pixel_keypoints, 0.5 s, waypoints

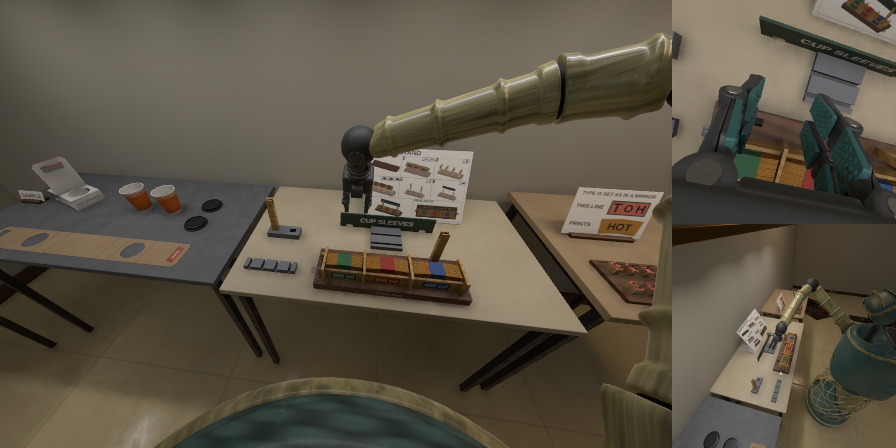R 66 -65 712, 5 49 87, 99 8 -10, 48. Base. Camera 1443, 0 -75 -66

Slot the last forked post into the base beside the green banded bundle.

R455418575453454565472455566 B500500500
